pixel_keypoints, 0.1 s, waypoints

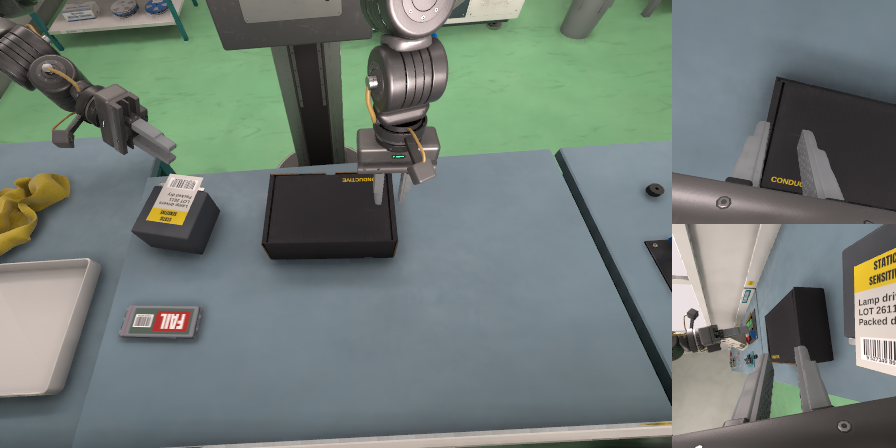R -305 -132 591, 83 55 6, -40 52 76, 22. L 90 -48 546, 5 60 80, -100 2 4, 28. Base. Camera 614, -5 -48 -88

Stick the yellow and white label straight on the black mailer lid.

R272333630309374588319390595 L560369501538456501567456500 B500500500
